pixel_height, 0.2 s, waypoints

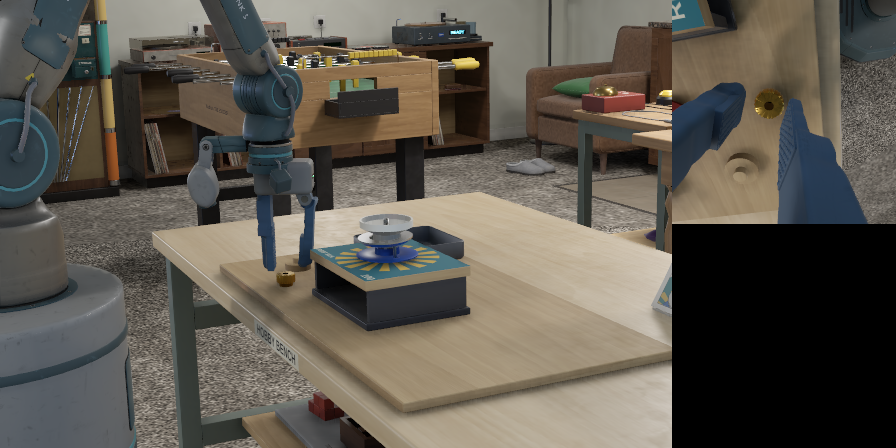R -103 409 1581, 0 100 -1, -100 0 6, 34. Camera 460, -1 22 98, 100 4 0

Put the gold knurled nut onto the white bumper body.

R275267041
